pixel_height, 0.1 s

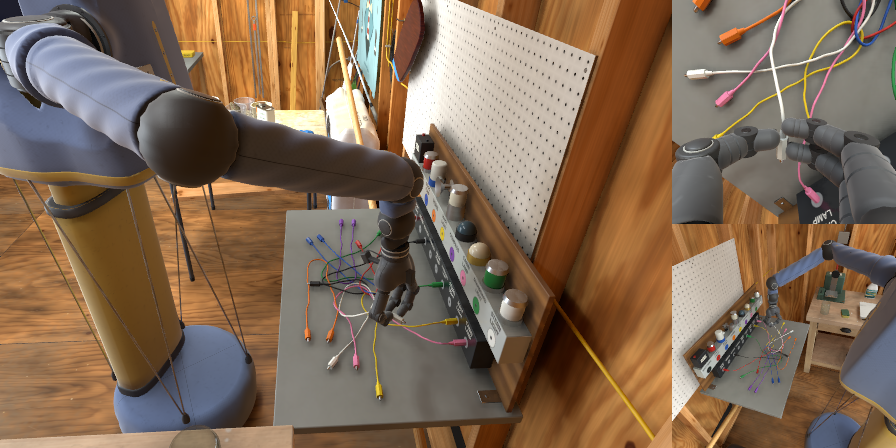R 143 744 751, 5 100 -1, 66 -2 76, 3, tips 0 -16 159, 15 6 161, -15 13 161. Base. Camera 837, 1 54 84, 100 -1 0

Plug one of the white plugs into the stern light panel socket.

R412305096498465499497t500512492i500489494m500489494 B500500500
